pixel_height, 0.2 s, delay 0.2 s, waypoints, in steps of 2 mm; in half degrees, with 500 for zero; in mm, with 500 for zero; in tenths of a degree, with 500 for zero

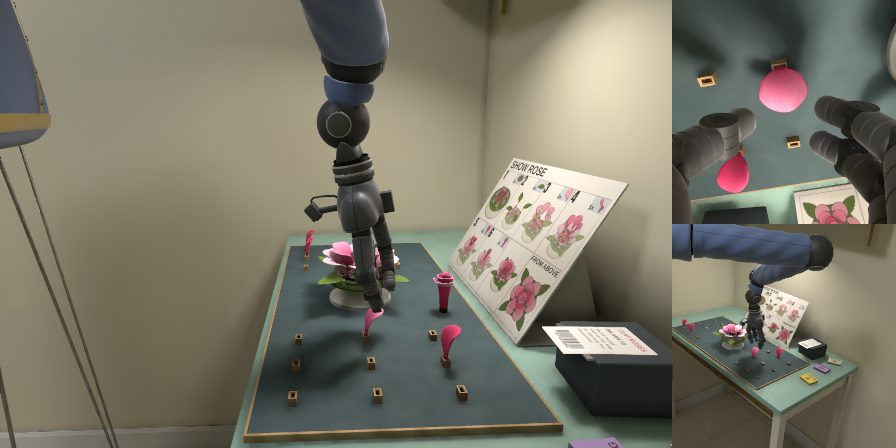R 61 269 684, 19 98 3, 19 -7 98, 44, tips 0 -34 177, 15 33 178, -15 32 178. Base. Camera 1174, 0 23 97, 100 2 0

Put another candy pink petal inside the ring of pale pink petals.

R377299442500500500503t500498499i500501499m500502500 B500500500
